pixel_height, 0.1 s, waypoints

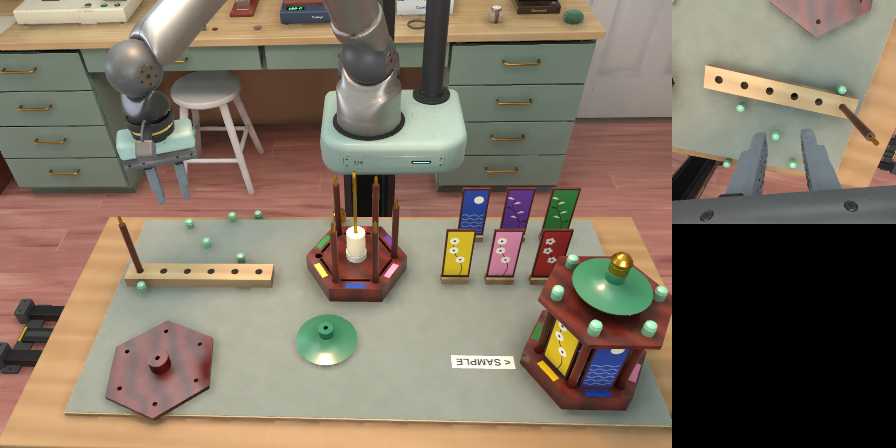R -293 597 739, 1 100 0, -97 1 -26, 28. Camera 820, -3 67 74, 100 4 0

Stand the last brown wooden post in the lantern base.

R132197210500504501500
